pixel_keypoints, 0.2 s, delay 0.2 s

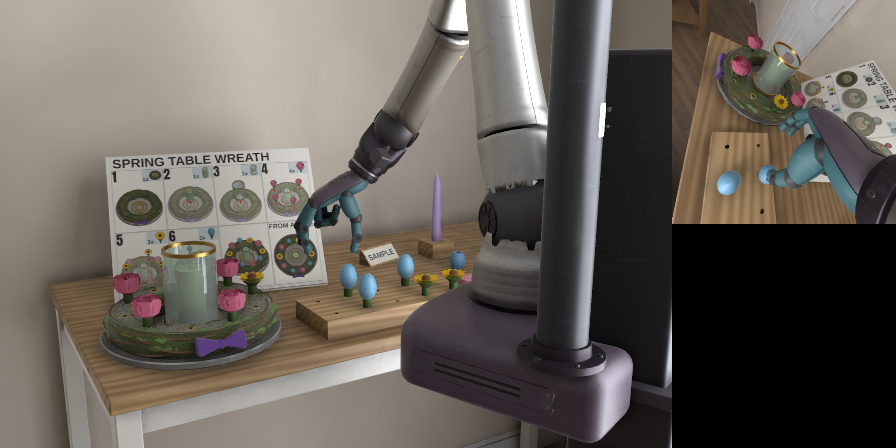R -9 38 1298, 1 97 24, -100 -1 5, 66, tips 15 6 124, 24 87 125, 6 87 126, -10 41 64, -21 39 58. Base. Camera 1273, -1 -97 -23

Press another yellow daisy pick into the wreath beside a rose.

R559432510581533504537529515t500501500i501500500m500500500r500500501l501500501 B500500500
